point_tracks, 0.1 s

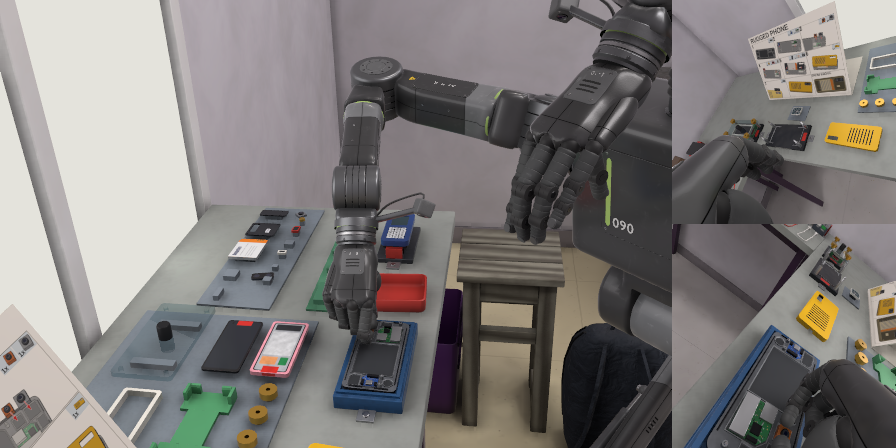R 49 167 1075, 12 89 43, -20 45 -87, 3, tips 18 33 107, 18 57 109, 6 45 63, -10 43 56, -22 42 50. L 220 -18 711, 7 89 45, 84 -30 46, 96, tips 15 12 123, 21 -106 124, 4 -106 125, -13 -107 122, -28 -104 102. Base. Camera 660, -7 -89 -45
0: (359.3, 265.5, 1.023)
1: (369.1, 331.0, 1.085)
2: (366.7, 339.9, 1.065)
3: (0.018, 0.033, 0.107)
4: (0.018, 0.057, 0.109)
5: (0.006, 0.045, 0.063)
6: (-0.010, 0.043, 0.056)
7: (-0.022, 0.042, 0.050)
10: (567.8, 85.3, 0.658)
11: (598.5, 188.2, 0.738)
12: (516.6, 222.0, 0.685)
13: (0.015, 0.012, 0.123)
14: (0.021, -0.106, 0.124)
15: (0.004, -0.106, 0.125)
16: (-0.013, -0.107, 0.122)
17: (-0.028, -0.104, 0.102)
base: (0.000, 0.000, 0.000)

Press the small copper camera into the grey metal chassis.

0: (359.1, 266.0, 1.024)
1: (369.1, 330.8, 1.087)
2: (366.4, 340.8, 1.065)
3: (0.018, 0.031, 0.107)
4: (0.018, 0.060, 0.109)
7: (-0.021, 0.041, 0.051)
10: (567.9, 85.5, 0.658)
11: (598.4, 188.5, 0.738)
12: (516.6, 222.1, 0.685)
base: (0.000, 0.000, 0.001)
